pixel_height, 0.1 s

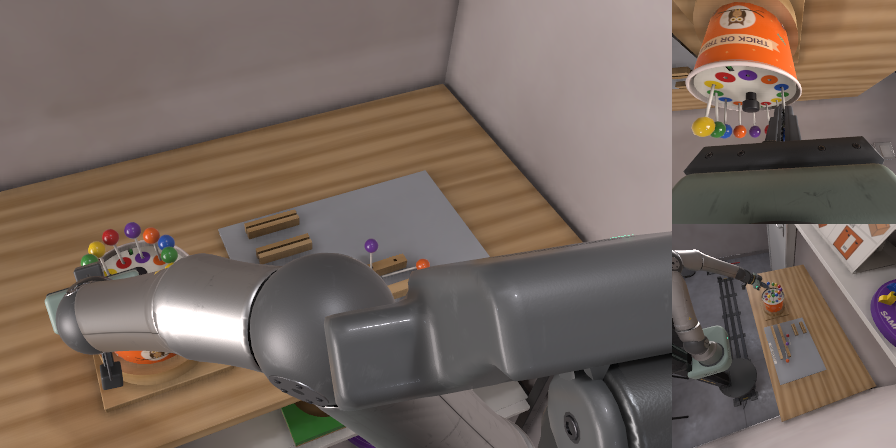R -304 752 556, -30 68 67, -91 0 -40, 3. Camera 944, 2 74 67, 100 -3 0

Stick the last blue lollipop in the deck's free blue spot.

R099291188500500500498
